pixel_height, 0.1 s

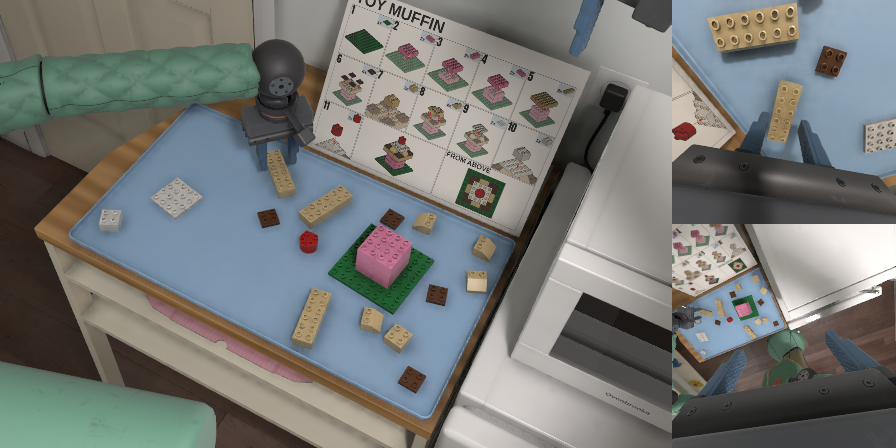R 315 499 579, 0 100 0, 79 0 -62, 110. L -51 1028 921, 0 100 0, -94 0 -34, 42. Camera 1079, 4 79 61, 100 -5 0

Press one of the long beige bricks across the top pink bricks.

R636068581 L278163041501501500500
